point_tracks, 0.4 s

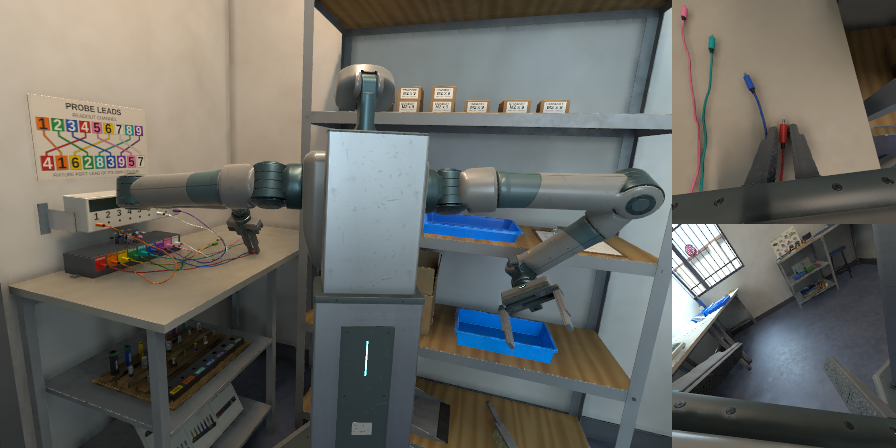R 490 266 875, -27 50 -83, -72 47 52, 128. L -338 108 1483, 11 76 65, 96 9 -27, 19. Base. Camera 1235, 4 -98 -20
0: (528.2, 299.4, 0.974)
1: (568.9, 322.6, 0.837)
2: (507.5, 341.8, 0.913)
10: (245.2, 227.3, 1.406)
11: (257.2, 249.7, 1.478)
12: (248.8, 248.6, 1.489)
base: (0.000, 0.000, 0.000)

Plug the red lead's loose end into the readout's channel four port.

0: (528.1, 299.4, 0.974)
1: (568.8, 322.6, 0.837)
2: (507.5, 341.8, 0.913)
10: (245.0, 227.5, 1.407)
11: (255.0, 249.6, 1.481)
12: (250.6, 249.0, 1.487)
